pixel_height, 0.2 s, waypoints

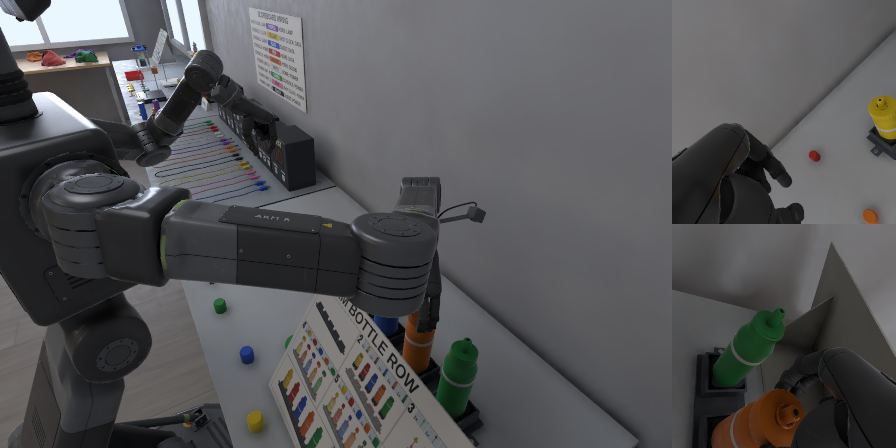R 158 544 510, 1 100 0, -9 0 -100, 48, tips 15 15 124, 24 78 125, 6 78 125, -11 43 56, -22 41 51. L -191 381 914, 0 100 0, -95 0 -33, 8, tips 15 -30 125, 15 -63 126, 6 -43 75, -10 -40 66, -22 -39 59. Base. Camera 732, -1 56 83, 100 1 0

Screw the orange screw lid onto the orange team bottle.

R422312188500498500501t500499500i500501500m501501500r500500500l501499501 L262149351t500500500i501500500m500500499r500500500l500500500 B500500500
